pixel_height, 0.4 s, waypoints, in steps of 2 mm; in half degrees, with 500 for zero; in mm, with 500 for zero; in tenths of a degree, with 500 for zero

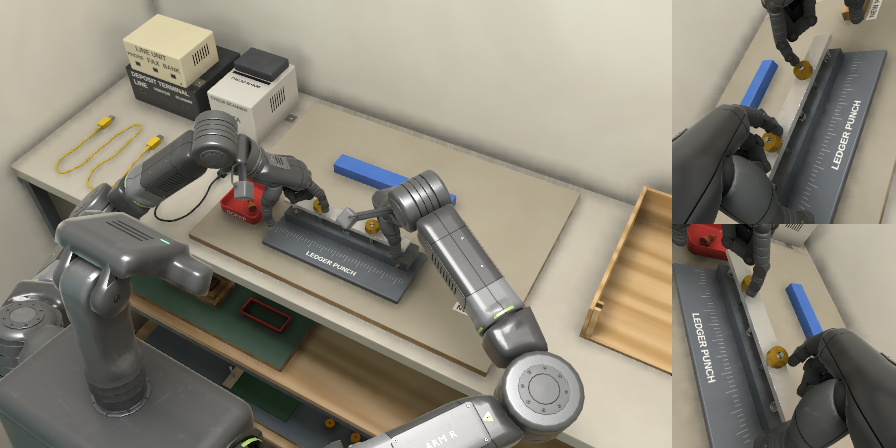R 38 903 782, 0 100 0, -23 0 97, 53, tips 15 2 124, 12 97 124, 6 44 74, -10 40 66, -22 39 59. L -124 906 853, 0 100 0, -95 0 -31, 55, tips 15 -2 124, 19 -102 124, 6 -44 74, -10 -40 66, -22 -39 59. Base. Camera 1876, -4 74 67, 100 6 0

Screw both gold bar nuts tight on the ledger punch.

R392239492500500500497t500500500i502493502m500500499r500500500l500500500 L285203488500499501484t500501500i496520502m500500500r500500500l500500500 B500500500
